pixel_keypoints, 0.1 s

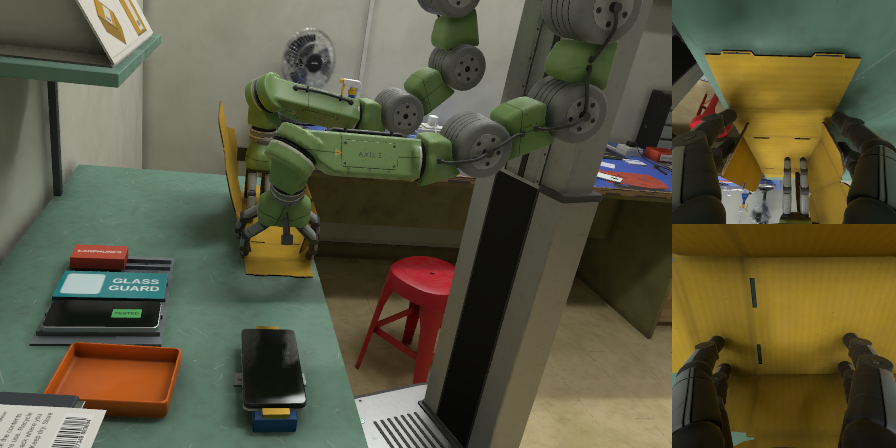R -180 -43 1316, -14 92 38, 17 40 -90, 126, tips 19 -74 146, 18 74 147, -18 74 146, -18 -74 147. L -112 39 1102, -19 61 77, -98 -6 -19, 106, tips 18 61 147, 18 -61 147, -18 -66 143, -18 70 142. Base. Camera 1336, 13 -92 -38

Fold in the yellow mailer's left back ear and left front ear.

R426403503420461501423495508t500504501i500489504m500499501r500502501 L448469501409526501471531500t500500500i500500500m500503500r500499500 B500500500
